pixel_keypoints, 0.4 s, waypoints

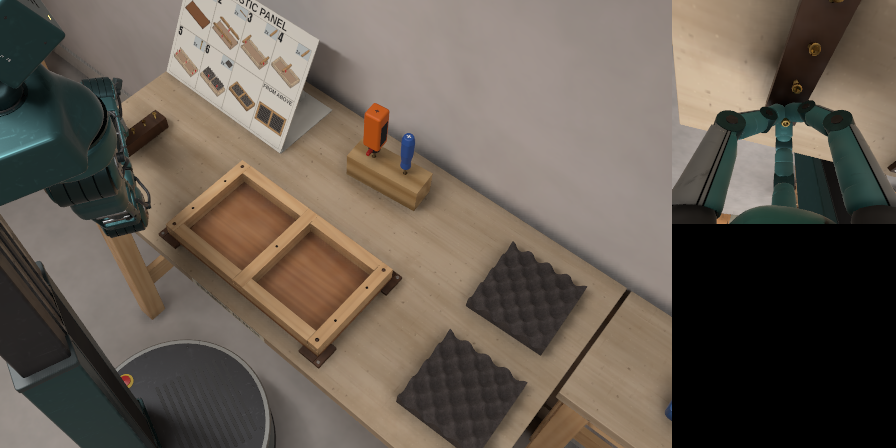R -536 -187 1674, 0 55 84, 63 65 -43, 0, tips 0 -6 151, 7 4 151, -8 5 151. Base. Camera 1351, 0 -55 -84

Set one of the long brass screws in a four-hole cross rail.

R260328497t500506497i492496495m508496495 B500500500
